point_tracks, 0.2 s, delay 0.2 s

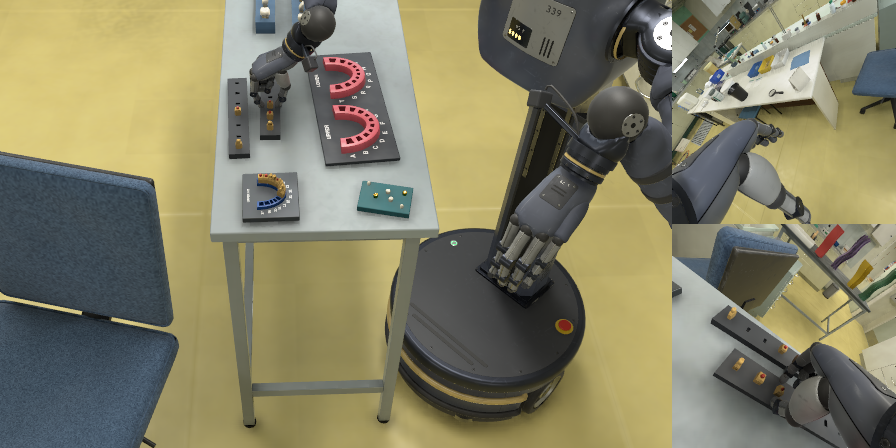R -147 -268 1761, -3 66 75, -100 2 -6, 11, tips 15 29 124, 15 65 125, 7 44 74, -10 40 66, -22 39 60. L 261 37 1103, -3 66 75, 73 -50 47, 96, tips 15 12 123, 21 -106 124, 4 -106 125, -13 -107 122, -28 -104 102. Base. Camera 1178, 3 -66 -75
0: (266.8, 57.1, 1.671)
1: (275.6, 101.3, 1.762)
2: (261.6, 101.4, 1.760)
3: (0.015, 0.029, 0.124)
4: (0.015, 0.065, 0.125)
5: (0.007, 0.044, 0.074)
6: (-0.010, 0.040, 0.066)
7: (-0.022, 0.039, 0.060)
10: (543.1, 189.5, 1.013)
11: (548.6, 228.3, 1.130)
12: (496.9, 271.7, 1.076)
13: (0.015, 0.012, 0.123)
14: (0.021, -0.106, 0.124)
15: (0.004, -0.106, 0.125)
16: (-0.013, -0.107, 0.122)
17: (-0.028, -0.104, 0.102)
base: (0.000, 0.000, 0.000)

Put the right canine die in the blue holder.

0: (266.9, 57.1, 1.671)
1: (274.0, 101.3, 1.761)
2: (263.2, 101.4, 1.760)
3: (0.015, 0.033, 0.124)
4: (0.015, 0.060, 0.125)
5: (0.006, 0.044, 0.074)
7: (-0.021, 0.039, 0.060)
10: (543.0, 189.6, 1.013)
11: (548.6, 228.4, 1.130)
12: (496.9, 271.8, 1.076)
